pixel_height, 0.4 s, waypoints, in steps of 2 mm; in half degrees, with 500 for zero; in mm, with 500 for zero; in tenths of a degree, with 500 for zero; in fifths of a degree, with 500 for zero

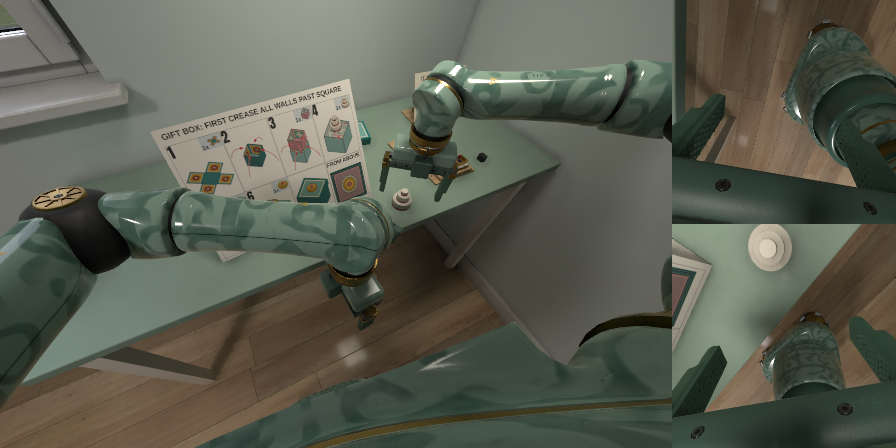R 163 409 385, -1 100 0, 97 1 -24, 110. L 23 456 163, 0 100 -1, 45 -1 -89, 100. Base. Head -18 54. Camera 1341, 0 81 58, 100 0 0

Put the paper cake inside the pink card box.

R409189466 L347295442 B538384568
